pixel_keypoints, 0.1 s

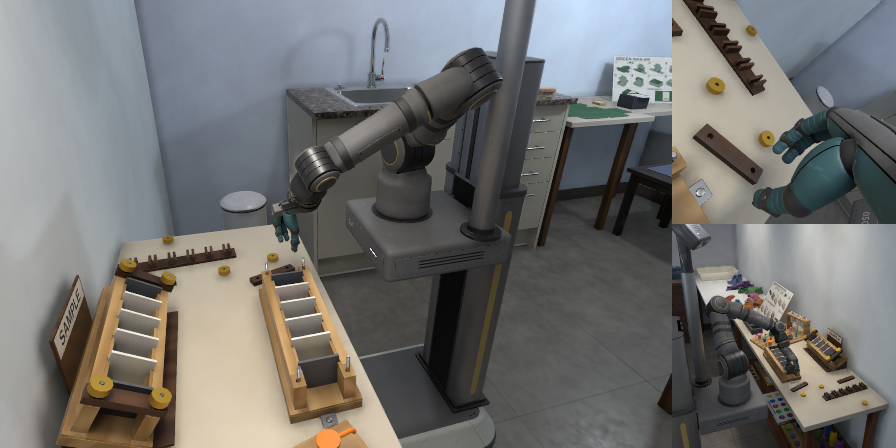R -99 37 919, -1 90 44, -52 -38 77, 36, tips 12 15 105, 20 64 106, 5 64 105. Base. Camera 540, 1 -90 -44

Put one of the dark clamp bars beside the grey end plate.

R450463557459546555444528555t500500500i500500500m500500500 B500500500
